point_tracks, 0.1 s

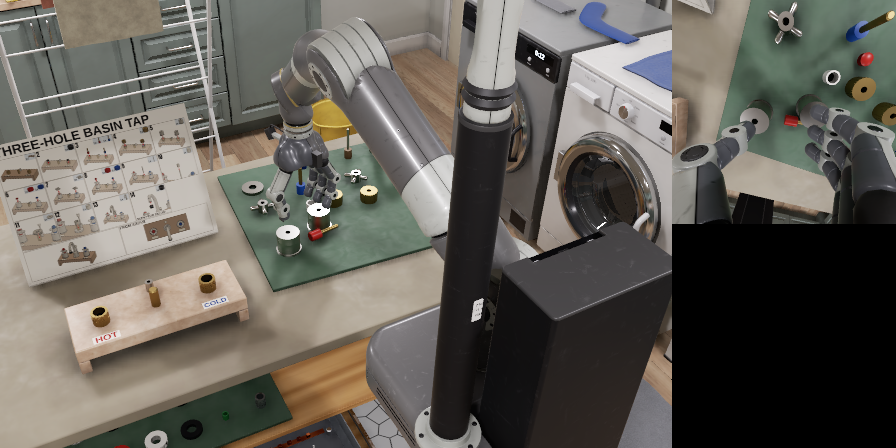R -74 -48 1611, 2 79 61, 74 -42 52, 71, tips 0 -51 176, 30 42 178, 0 43 179, -30 43 178. Base. Camera 1054, -2 -79 -61
0: (298.7, 154.1, 1.537)
1: (285.1, 209.3, 1.587)
2: (316.9, 192.5, 1.634)
3: (0.000, -0.051, 0.176)
4: (0.030, 0.042, 0.178)
5: (0.000, 0.043, 0.179)
6: (-0.030, 0.043, 0.178)
base: (0.000, 0.000, 0.000)

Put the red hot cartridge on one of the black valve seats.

0: (305.5, 151.3, 1.552)
1: (293.1, 205.5, 1.603)
2: (321.9, 190.0, 1.648)
3: (0.000, -0.047, 0.176)
4: (0.030, 0.039, 0.178)
5: (0.000, 0.039, 0.178)
6: (-0.030, 0.039, 0.178)
